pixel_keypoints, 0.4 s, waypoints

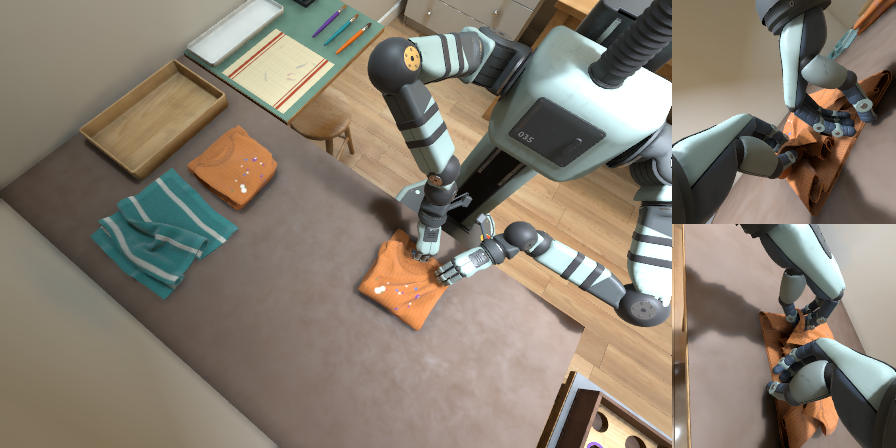R 231 64 876, -7 27 96, -3 96 -27, 10, tips 13 28 104, 18 51 105, 3 51 105, -11 51 102. L 266 125 827, -51 52 68, 72 -17 67, 0, tips 14 -38 102, 17 -51 105, 3 -49 104, -11 -46 102. Base. Camera 1616, 7 -37 -93

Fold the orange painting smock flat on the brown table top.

R600520505584524506584544503t500500500i500501501m500502501r500501501 L643538501608569505602573497t499511502i500498500m500497500r500493500 B500500500
